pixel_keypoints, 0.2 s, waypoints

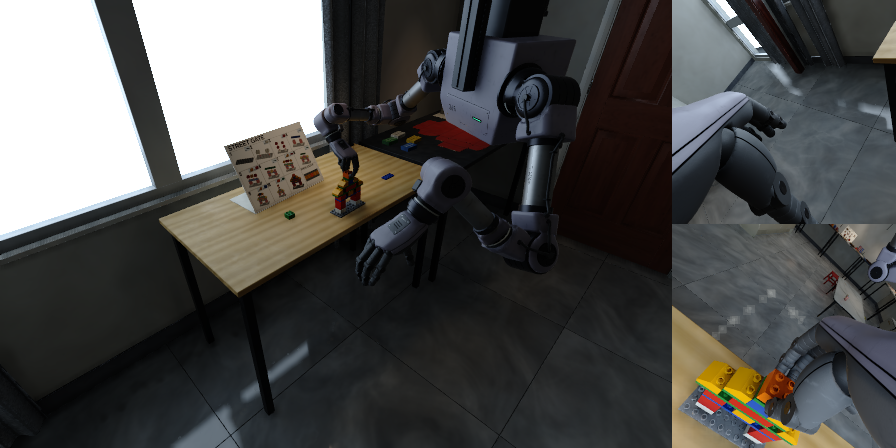R 50 -209 1439, 2 84 54, 76 34 -56, 25, tips 16 27 124, 22 67 125, 5 66 125, -12 43 56, -28 40 51. L 109 92 767, 1 83 55, 96 -17 23, 96, tips 15 12 123, 26 -105 124, 5 -106 125, -16 -106 122, -40 -102 103. Base. Camera 789, -1 -83 -55

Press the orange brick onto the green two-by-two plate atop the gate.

R511380501509422499515425504t505543478i498476491m500477489r500500500l500500500 L553492500 B500500500
